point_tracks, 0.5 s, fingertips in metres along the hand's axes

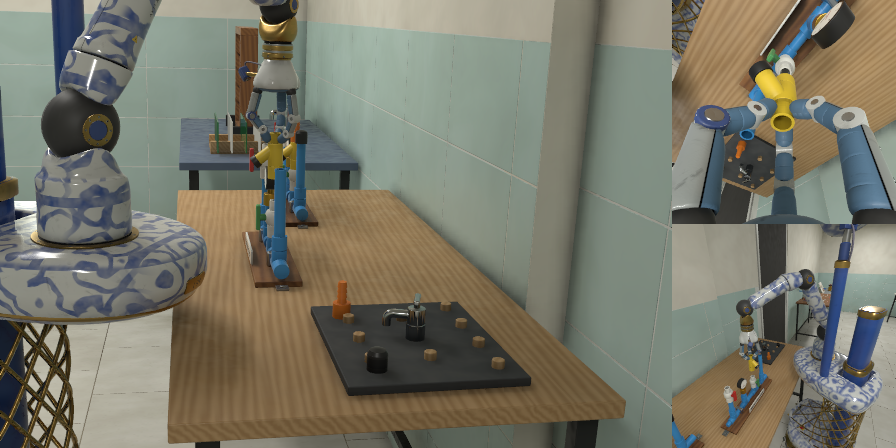R -119 -172 1616, -4 97 25, 94 -5 34, 15, tips 0 -16 145, 12 8 144, -14 8 144. Base. Camera 1259, 3 -97 -25
0: (276.1, 73.3, 1.586)
1: (266.1, 135.3, 1.610)
2: (283.1, 135.1, 1.622)
3 thumb: (0.000, -0.016, 0.145)
4 index: (0.012, 0.008, 0.144)
5 middle: (-0.014, 0.008, 0.144)
base: (0.000, 0.000, 0.000)

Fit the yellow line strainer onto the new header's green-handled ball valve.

0: (277.6, 88.1, 1.596)
1: (267.1, 149.5, 1.617)
2: (283.4, 149.3, 1.631)
3 thumb: (0.000, 0.008, 0.130)
4 index: (-0.016, -0.010, 0.121)
5 middle: (0.016, -0.010, 0.120)
